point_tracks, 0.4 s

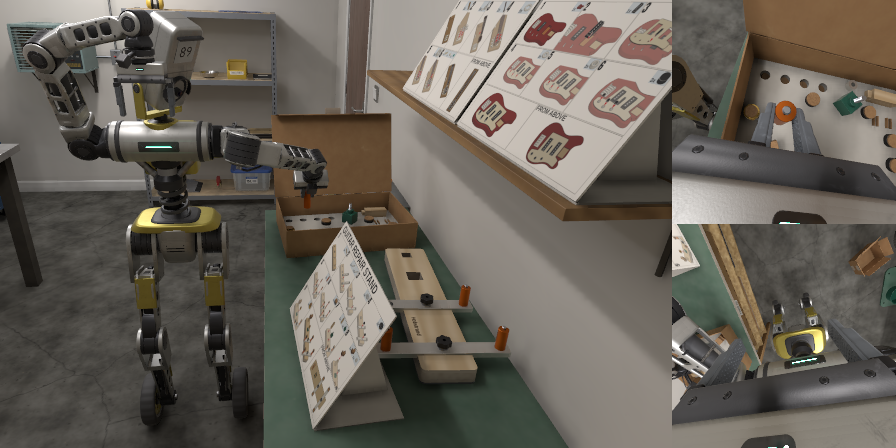R -484 -290 1223, -4 91 42, -99 2 -13, 110. L -98 -105 1649, -16 42 89, 98 -6 20, 23. Base. Camera 783, 4 -91 -42
0: (140.3, 61.4, 1.172)
1: (172.9, 110.6, 1.232)
2: (120.1, 110.2, 1.214)
10: (310.5, 175.0, 1.542)
11: (312.8, 192.4, 1.653)
12: (300.4, 193.0, 1.644)
base: (0.000, 0.000, 0.000)

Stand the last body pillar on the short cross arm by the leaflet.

0: (140.3, 61.3, 1.172)
1: (173.0, 110.5, 1.232)
2: (120.2, 110.1, 1.214)
10: (311.4, 176.6, 1.495)
11: (317.3, 195.0, 1.603)
12: (311.5, 194.6, 1.605)
